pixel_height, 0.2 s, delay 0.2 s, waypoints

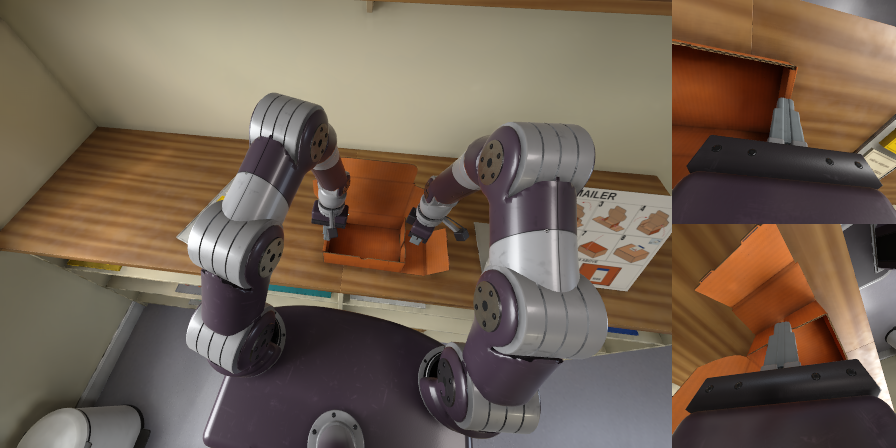R 232 675 374, 0 100 2, -51 1 -86, 0. L -25 700 405, -9 99 -9, -99 -8 14, 0. Base. Head 12 58. Camera 788, 0 85 53, 100 0 0

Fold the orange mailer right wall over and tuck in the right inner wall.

R427243108499534501500 L327234084499500499500 B500500500
